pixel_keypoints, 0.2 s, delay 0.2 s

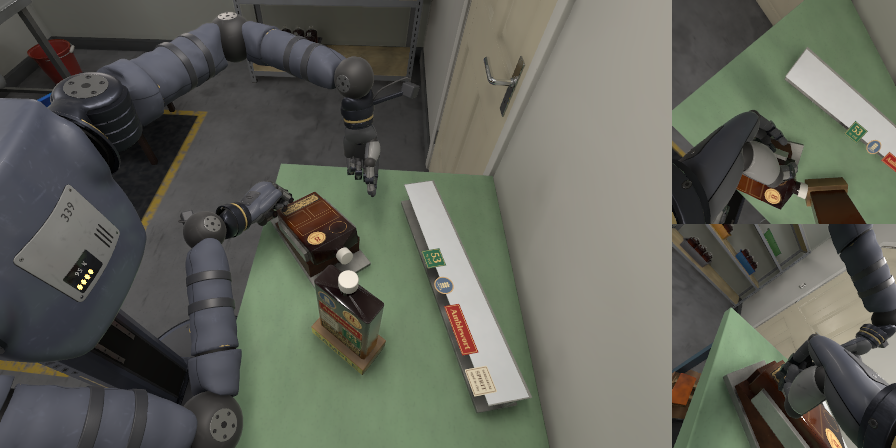R -123 -34 828, 49 28 83, 28 -95 15, 0, tips 21 44 81, 17 49 125, 6 44 75, -10 40 66, -22 39 60. L 76 -74 757, 4 100 -2, -18 -1 -98, 18, tips 15 -24 125, 15 -70 126, 6 -43 74, -10 -40 65, -22 -39 59. Camera 726, -3 -60 -80

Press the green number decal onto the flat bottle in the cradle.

R401454449439489455442476455t500500500i500497499m500500500r500499500l500499501 L547386457563471464559472458t500500500i500500500m500500500r500500500l500500499
